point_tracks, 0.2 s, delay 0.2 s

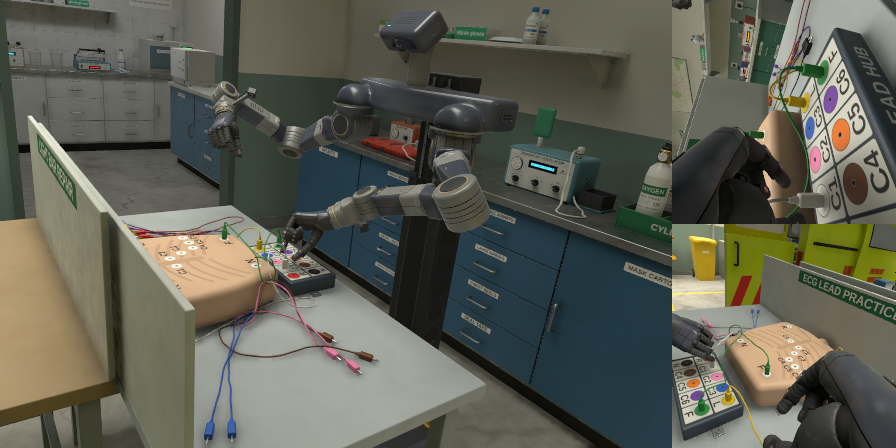R -296 -211 1540, 35 93 1, -23 9 -97, 11, tips 15 28 124, 15 65 125, 7 44 74, -10 40 66, -21 39 59. L -116 71 1313, -57 81 -16, 75 43 -50, 14, tips 15 -27 125, 16 -67 125, 6 -43 74, -10 -40 66, -21 -39 60. Base. Camera 590, 10 -94 -33
0: (221.0, 114.2, 1.539)
1: (237.5, 152.2, 1.555)
2: (233.1, 151.8, 1.524)
3: (0.015, 0.028, 0.124)
4: (0.015, 0.065, 0.125)
5: (0.007, 0.044, 0.074)
6: (-0.010, 0.040, 0.066)
7: (-0.021, 0.039, 0.059)
10: (316.4, 213.2, 1.332)
11: (293.8, 254.3, 1.304)
12: (284.4, 248.1, 1.321)
13: (0.015, -0.027, 0.125)
14: (0.016, -0.067, 0.125)
15: (0.006, -0.043, 0.074)
16: (-0.010, -0.040, 0.066)
17: (-0.021, -0.039, 0.060)
base: (0.000, 0.000, 0.000)

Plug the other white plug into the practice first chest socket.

0: (221.0, 114.2, 1.539)
1: (237.6, 152.2, 1.555)
2: (233.1, 151.8, 1.524)
10: (311.9, 187.6, 1.302)
11: (299.1, 233.8, 1.282)
12: (286.4, 228.7, 1.293)
13: (0.015, -0.025, 0.125)
14: (0.015, -0.069, 0.125)
15: (0.006, -0.044, 0.074)
